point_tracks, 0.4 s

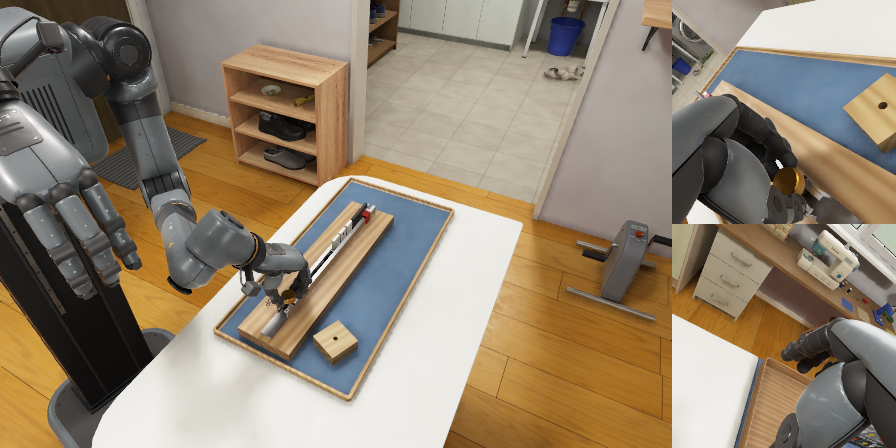R -245 13 454, 0 76 65, 76 43 -49, 96, tips 17 -13 122, 29 106 123, 6 107 125, -18 107 121. L -91 134 872, -2 75 66, -80 38 -46, 22, tips 17 -27 123, 25 -66 124, 6 -65 124, -13 -41 61. Base. Camera 1541, 0 -76 -65
0: (34.2, 127.1, 0.375)
1: (58.6, 211.4, 0.482)
2: (117.1, 263.3, 0.425)
3: (0.017, -0.013, 0.122)
4: (0.029, 0.106, 0.123)
5: (0.006, 0.107, 0.125)
6: (-0.018, 0.107, 0.121)
10: (283.8, 248.5, 0.792)
11: (277.7, 298.5, 0.862)
12: (296.3, 288.6, 0.881)
13: (0.017, -0.027, 0.123)
14: (0.025, -0.066, 0.124)
15: (0.006, -0.065, 0.124)
16: (-0.013, -0.041, 0.061)
base: (0.000, 0.000, 0.000)

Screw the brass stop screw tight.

0: (34.8, 125.3, 0.376)
1: (59.0, 210.0, 0.483)
2: (117.4, 261.5, 0.426)
10: (283.3, 247.0, 0.794)
11: (280.4, 290.7, 0.876)
12: (293.8, 293.5, 0.871)
13: (0.017, -0.033, 0.122)
14: (0.025, -0.063, 0.124)
15: (0.006, -0.063, 0.124)
16: (-0.013, -0.041, 0.060)
